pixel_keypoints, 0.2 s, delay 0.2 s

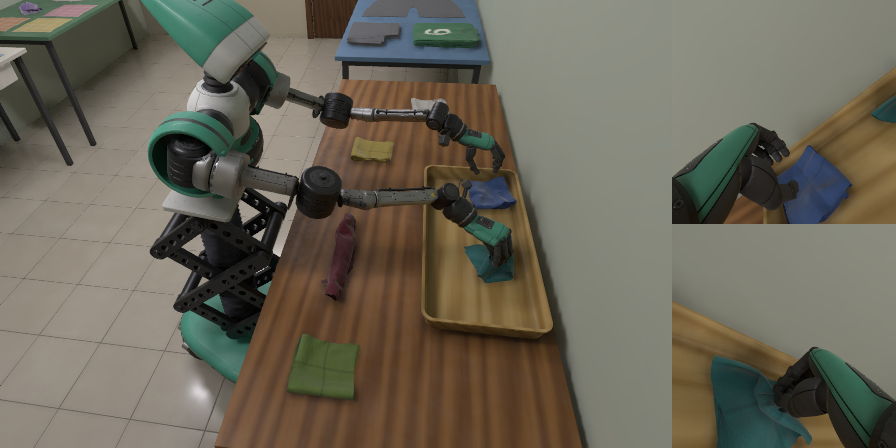R 427 86 1180, 33 82 47, 79 4 -61, 0, tips 14 38 125, 22 50 126, 4 50 126, -13 48 122, -28 49 110. L 446 -163 1349, 33 75 57, -92 12 39, 36, tips 15 -21 124, 21 -72 125, 4 -72 125, -13 -73 122, -28 -75 109. Base. Camera 1680, -3 -75 -66

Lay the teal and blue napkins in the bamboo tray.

R658499480662554483671554485t502513496i499493497m501497498r500501500l500500500 L642365500640419499655415501t500500500m500500500l500500500 B500500500
